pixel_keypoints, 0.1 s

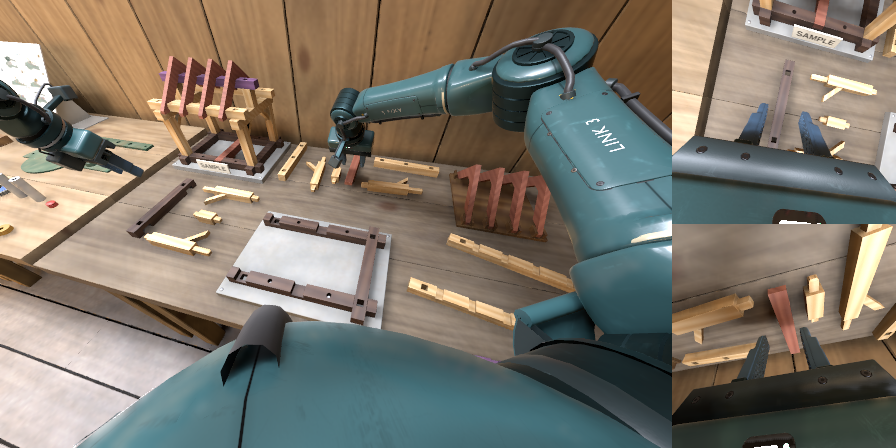R 51 -186 666, 13 25 96, -97 -18 17, 44. L -482 -125 515, 11 25 96, 97 19 -16, 44. Base. Head -15 48. Camera 442, 0 -67 -74

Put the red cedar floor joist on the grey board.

R514370509527408508506404507 L223369500302420500280414500 E500500
